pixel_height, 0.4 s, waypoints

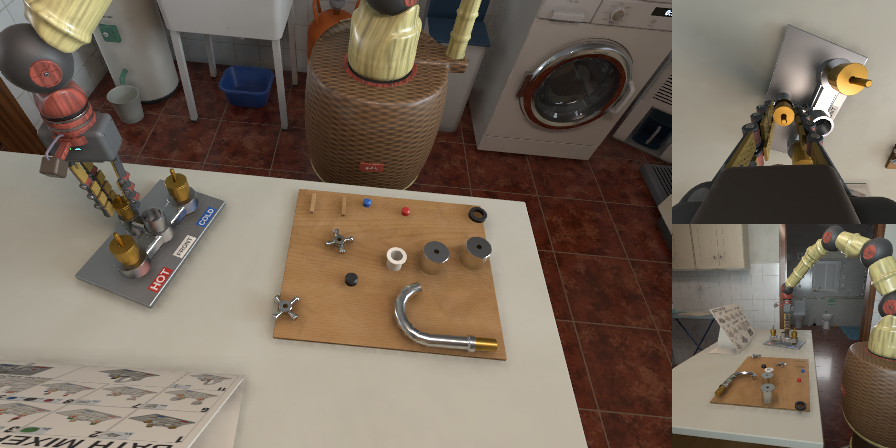R -358 586 478, 2 100 0, 100 -2 1, 30. Camera 686, 4 80 60, 100 -5 0

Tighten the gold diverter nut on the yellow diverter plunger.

R118199101501575501515
